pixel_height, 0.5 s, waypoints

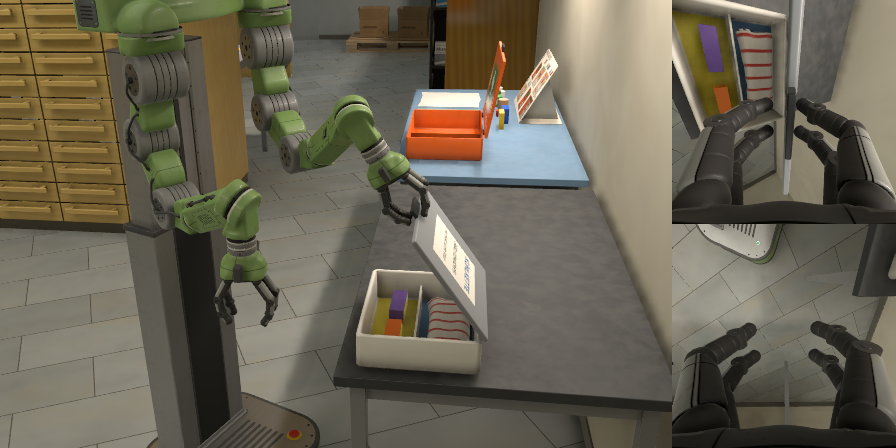R -206 779 1324, 0 100 0, 99 0 -15, 60, tips 18 -38 147, 18 38 147, -18 38 146, -18 -38 147. L 157 627 1489, 53 85 -10, 83 -53 -14, 25, tips 19 21 146, 18 -20 147, -18 -20 147, -18 21 147. Base. Camera 939, -1 40 92, 100 3 0

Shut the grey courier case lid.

R248314160500500500501t500500500i500501500m500500500r500500500 L370261185501499505501t500500500i500500500m500500500r500500500 B500500500
